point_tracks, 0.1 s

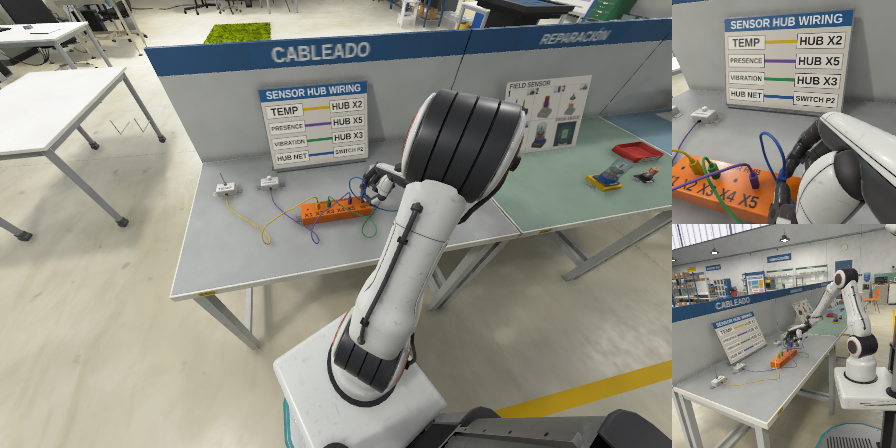R 95 -95 853, -59 58 56, -17 -77 62, 1, tips 25 51 154, 26 81 156, 9 64 89, -14 61 79, -31 60 72. Base. Camera 658, 0 -64 -77
0: (385.7, 173.0, 0.786)
1: (362.4, 198.4, 0.846)
2: (361.0, 194.3, 0.859)
3: (0.025, 0.051, 0.154)
4: (0.026, 0.081, 0.156)
5: (0.009, 0.064, 0.089)
6: (-0.014, 0.061, 0.079)
7: (-0.031, 0.060, 0.072)
base: (0.000, 0.000, 0.000)

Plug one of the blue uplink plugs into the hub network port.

0: (386.0, 172.5, 0.784)
1: (362.7, 197.9, 0.845)
2: (361.3, 194.0, 0.857)
3: (0.026, 0.057, 0.152)
4: (0.027, 0.077, 0.154)
6: (-0.014, 0.062, 0.079)
7: (-0.030, 0.059, 0.072)
